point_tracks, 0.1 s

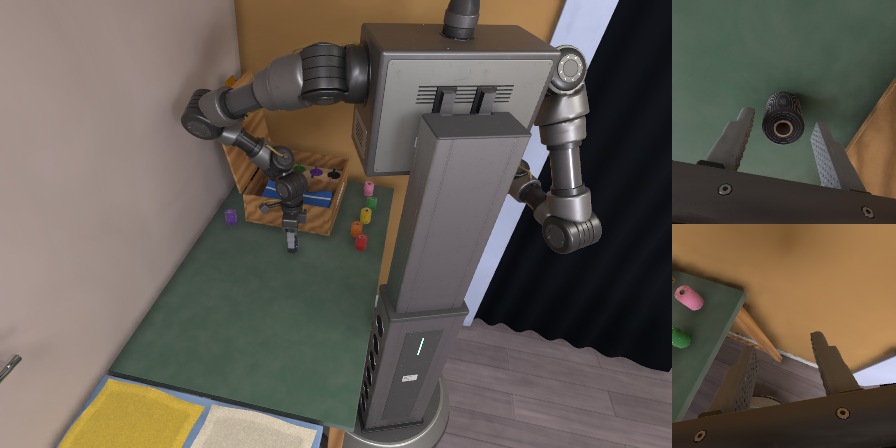R 407 -168 1423, -28 10 96, 93 -21 29, 50. L -141 45 1333, -6 76 65, 5 -65 76, 54. Base. Camera 969, 6 -75 -65
0: (473.4, 166.4, 1.308)
1: (444.0, 176.2, 1.412)
2: (461.1, 172.7, 1.433)
10: (290.9, 208.0, 1.254)
11: (292.8, 229.2, 1.361)
12: (289.9, 244.8, 1.305)
base: (0.000, 0.000, 0.000)

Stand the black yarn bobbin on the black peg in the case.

10: (290.9, 210.3, 1.260)
11: (292.8, 231.3, 1.367)
12: (289.9, 246.8, 1.311)
